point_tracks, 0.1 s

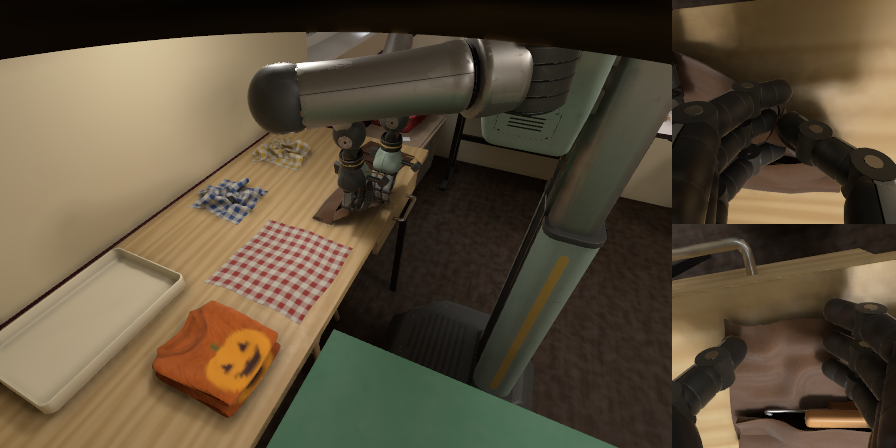R 147 -98 1117, -2 76 65, -51 55 -66, 51, tips 0 -35 145, 23 34 147, 0 34 147, -23 34 147. L 55 -49 1014, 11 67 74, -57 65 -50, 0, tips 0 5 142, 23 -4 144, 0 -12 147, -23 -5 145. Base. Camera 1446, 1 -77 -64
0: (388.6, 154.9, 1.039)
1: (389.2, 184.5, 1.140)
2: (379.1, 196.3, 1.093)
3: (0.000, -0.035, 0.145)
4: (0.023, 0.034, 0.147)
5: (0.000, 0.034, 0.147)
6: (-0.023, 0.034, 0.147)
10: (352.0, 170.8, 0.926)
11: (353.4, 207.1, 1.009)
12: (357.4, 202.5, 1.019)
13: (0.000, 0.005, 0.142)
14: (0.023, -0.004, 0.144)
15: (0.000, -0.012, 0.147)
16: (-0.023, -0.005, 0.145)
base: (0.000, 0.000, 0.000)

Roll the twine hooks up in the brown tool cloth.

0: (388.4, 156.5, 1.042)
1: (389.1, 185.8, 1.143)
2: (378.9, 197.6, 1.096)
10: (352.0, 170.8, 0.926)
11: (353.3, 207.2, 1.009)
12: (357.4, 202.4, 1.019)
13: (0.000, 0.002, 0.140)
14: (0.023, -0.005, 0.144)
15: (0.000, -0.004, 0.145)
16: (-0.023, -0.004, 0.144)
